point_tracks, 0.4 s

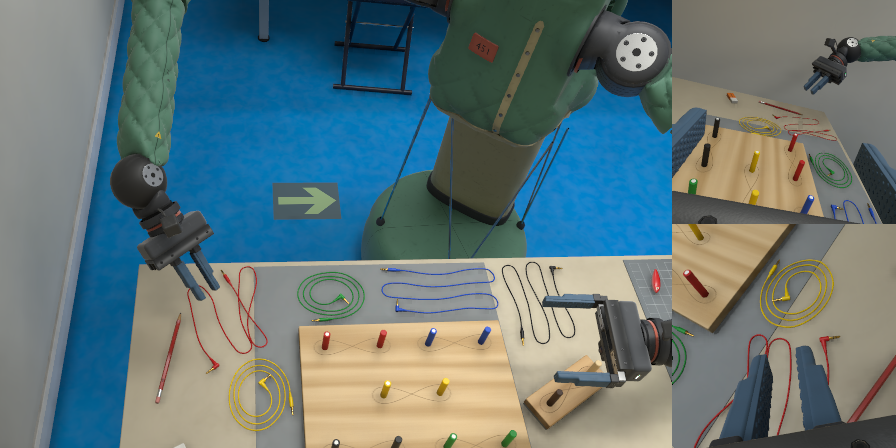R -220 108 1143, 47 85 25, -70 53 -48, 19. L 329 169 1007, -100 -4 0, 3 -83 56, 110. Camera 1122, 9 -60 -79
0: (166.9, 227.0, 1.113)
1: (213.8, 280.7, 1.152)
2: (195.2, 294.1, 1.133)
10: (637.3, 339.9, 1.007)
11: (550.0, 298.1, 1.044)
12: (563.6, 379.0, 0.971)

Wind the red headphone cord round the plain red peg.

0: (171.6, 272.5, 1.113)
1: (210.3, 321.8, 1.176)
2: (192.0, 335.5, 1.157)
